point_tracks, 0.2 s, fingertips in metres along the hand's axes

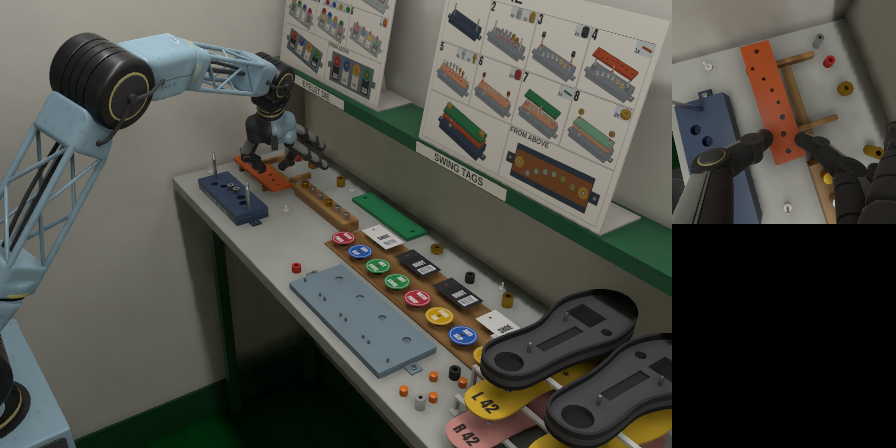R -154 -144 1658, -5 59 81, 98 -13 16, 28, tips 0 -27 176, 30 125 157, 0 24 178, -30 123 159. Base. Camera 783, -1 -86 -51
0: (270.0, 128.5, 1.561)
1: (261.3, 164.4, 1.655)
2: (281.0, 162.2, 1.662)
3 thumb: (0.000, -0.027, 0.176)
4 index: (0.030, 0.125, 0.157)
5 middle: (0.000, 0.024, 0.178)
6 ring: (-0.030, 0.123, 0.159)
base: (0.000, 0.000, 0.000)

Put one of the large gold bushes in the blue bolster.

0: (273.7, 132.8, 1.568)
1: (271.4, 163.7, 1.673)
2: (290.9, 163.7, 1.669)
5 middle: (0.000, 0.025, 0.178)
6 ring: (-0.030, 0.125, 0.157)
